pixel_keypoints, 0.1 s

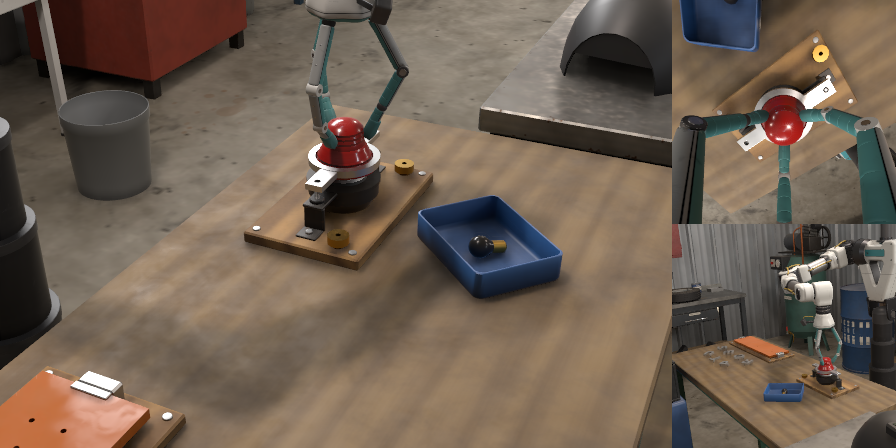R 10 -112 1110, 0 86 51, -100 -1 2, 42, tips 0 -28 199, 24 14 199, -23 14 199. Camera 577, -1 -86 -51

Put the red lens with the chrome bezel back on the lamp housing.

R506222503526364503486364502t500515497i481489494m519488494
